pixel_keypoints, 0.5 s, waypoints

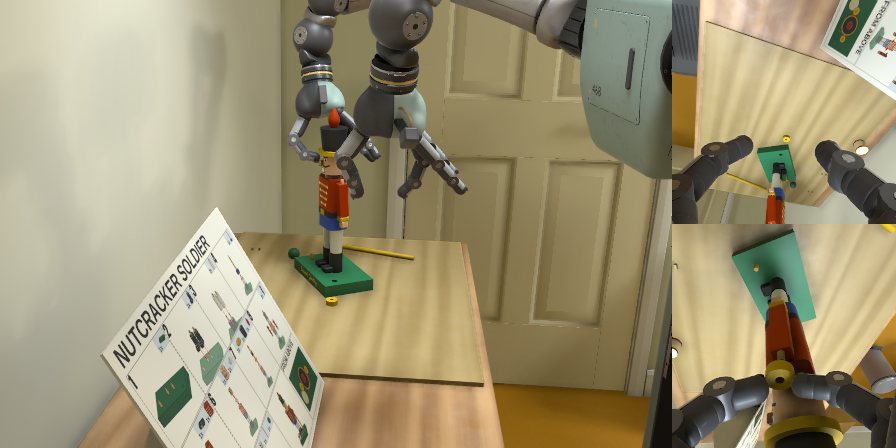R -19 -117 1464, 10 99 -3, 99 -10 14, 14, tips 0 -19 129, 23 93 137, 0 13 131, -23 91 138. L 61 -50 1052, -6 84 55, -99 2 -15, 46, tips 0 33 145, 23 -102 129, 0 -31 147, -23 -102 129. Base. Camera 590, 2 -95 -32

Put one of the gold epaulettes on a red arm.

R482311499484406499494405498t500503498i500503498m500497498r500500500 L553321500522444500566443500t500501500i500500500m500500500r500500500 B500500500
